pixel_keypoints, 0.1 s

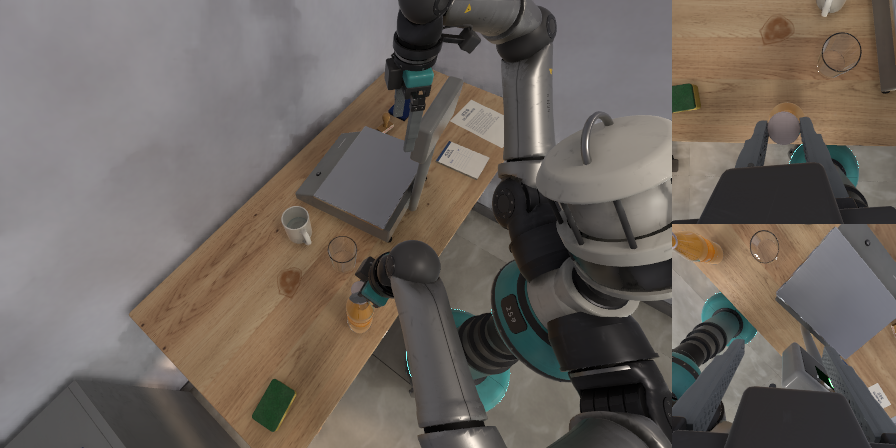R 126 -180 612, 6 49 87, -12 -86 50, 80. L 48 128 644, -23 32 92, 53 -75 39, 31. Camera 893, -6 -49 -87

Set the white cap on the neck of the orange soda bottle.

R575268500 L548580502531582499520609504
